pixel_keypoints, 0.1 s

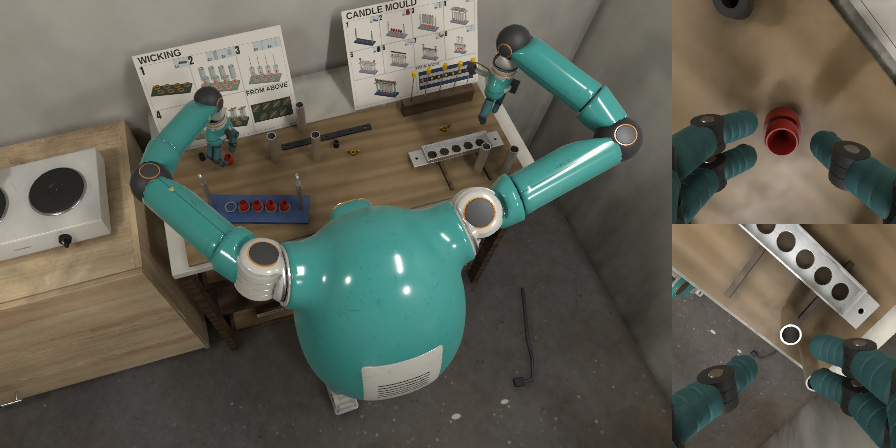R 385 -282 1358, 1 47 88, 51 -76 39, 31, tips 0 -25 145, 12 23 147, -12 23 147. L -320 -205 1571, 2 47 88, 51 -76 40, 31, tips 0 25 146, 12 -23 147, -12 -24 147. Base. Camera 2193, -2 -47 -88

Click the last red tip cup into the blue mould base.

R661283500644345499654322501t500500500i500500500m500501500 L383359504397387505386408503t500501500i500500500m500499500 B500500500
